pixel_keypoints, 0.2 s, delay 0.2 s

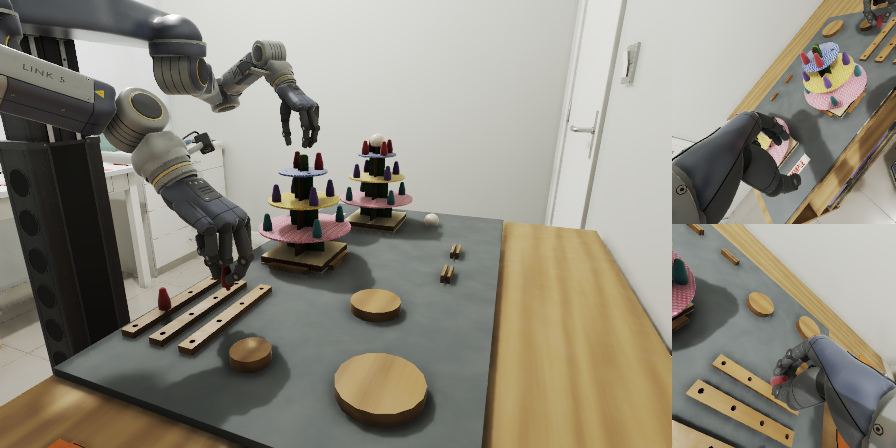R -156 68 582, 0 95 30, 93 11 -35, 10, tips 15 32 125, 25 57 126, 7 58 125, -10 41 64, -22 39 58. L -94 -204 1008, 0 95 30, -74 -20 64, 52, tips 15 -13 125, 23 -80 126, 6 -81 126, -10 -40 66, -21 -39 60. Base. Camera 326, 0 -95 -30

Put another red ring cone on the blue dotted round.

R417365586416482575428483587t501504499i499497499m500499500r500500500l500500500 L459299501450374503472377498t500500500i500500500m500500500r500500500l500500500 B500500500
